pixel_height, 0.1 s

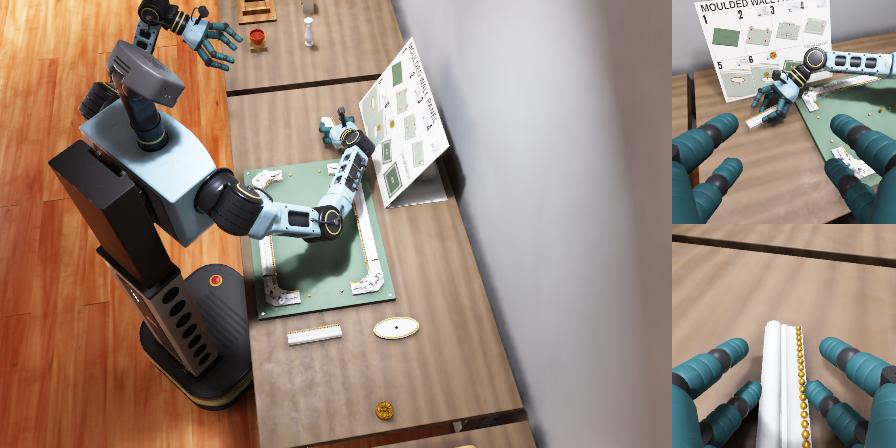R 3 1456 1260, -34 54 77, 91 1 40, 48, tips 19 -32 131, 19 32 131, -19 23 132, -19 -24 132. L -276 1137 1246, 84 53 -15, -18 0 -98, 63, tips 19 40 131, 19 -39 131, -19 -39 131, -19 39 131. Base. Camera 1486, 1 85 53, 100 -1 0

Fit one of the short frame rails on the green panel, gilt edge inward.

R333126032500500500499t500500500i500500500m500481494r500519494 L230052348500500500499t500500500i500500500m500500500r500501500 B500500500
